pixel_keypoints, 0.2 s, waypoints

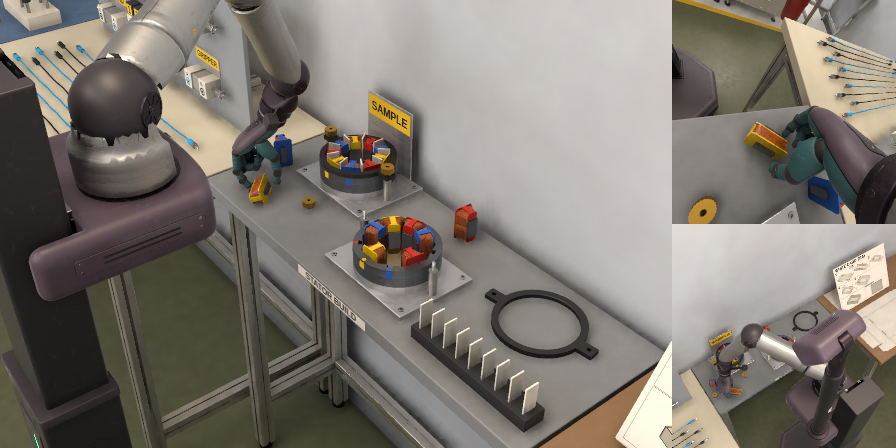R -151 -88 1729, 23 81 54, -97 11 24, 29, tips 15 16 124, 15 77 125, 6 43 74, -10 40 66, -21 39 59. Base. Camera 1806, -2 -81 -58

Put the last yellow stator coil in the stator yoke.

R408357500435431501415436500t500502500i500498500m501500500r499500500l500500499 B500500500
